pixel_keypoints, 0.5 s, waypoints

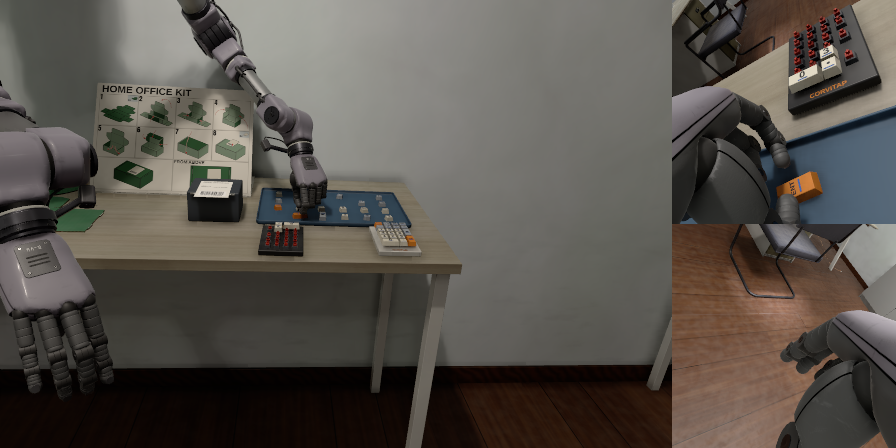R -297 146 568, -6 92 38, 70 31 -64, 96, tips 15 -12 123, 26 105 124, 5 106 125, -16 106 122, -40 102 103. L -85 -30 1236, -6 92 38, -43 -37 83, 11, tips 15 -28 108, 22 -65 110, 5 -43 74, -11 -40 66, -27 -38 59. Base. Camera 460, 6 -92 -38

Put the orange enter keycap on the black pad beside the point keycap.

R226548500 L467419505463486502466490508t500493500i499505500m500500500r500500500l500500500 B500500500
